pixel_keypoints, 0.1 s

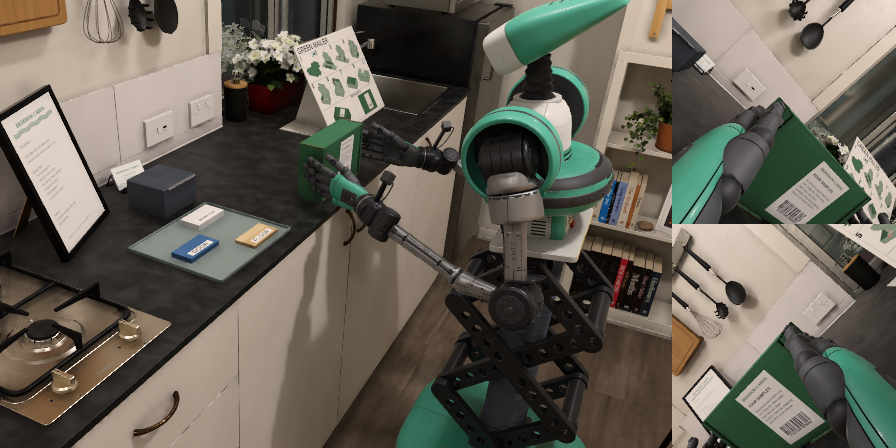R 98 -192 1772, -71 23 -67, -67 -50 55, 29, tips 55 104 74, 27 142 99, 4 153 102, -18 145 97, -40 123 85. L 32 -134 1660, 12 -49 86, 97 24 1, 29, tips 55 -104 74, 27 -143 97, 4 -153 102, -18 -145 97, -40 -123 85. Base. Camera 1631, 6 -89 -46

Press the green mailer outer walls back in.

R565379499544396498529382501t500500500i500503496m500500500r500500500 L507450501521420501504414501t500500500i500500500m500500500r500500500l500500500 B500500500
